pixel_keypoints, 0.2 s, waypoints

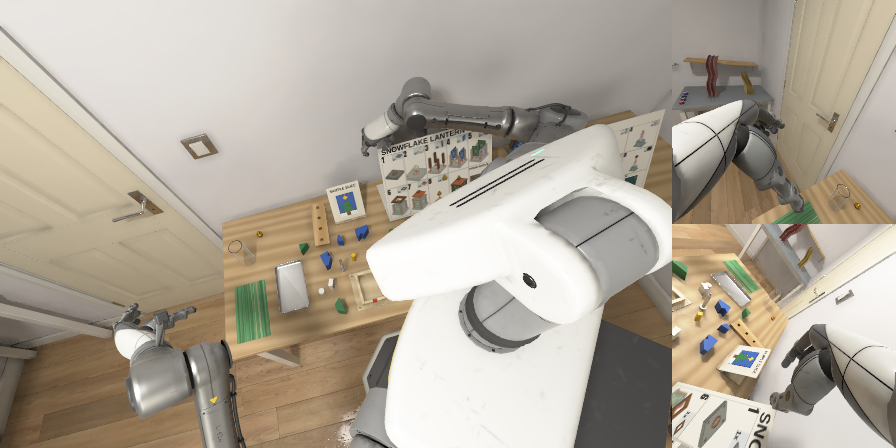R 132 -242 998, 9 26 96, -96 27 1, 27, tips 14 20 134, 17 81 135, 6 47 80, -11 44 71. L -378 186 655, 0 -22 97, 100 -6 -1, 104, tips 9 10 133, 25 -112 135, 6 -113 135, -11 -113 131. Base. Camera 1853, -15 -49 -86

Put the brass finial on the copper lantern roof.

R540359500544388500534392500t500500500i500500500m500500500r500500499 L289676499 B536542520
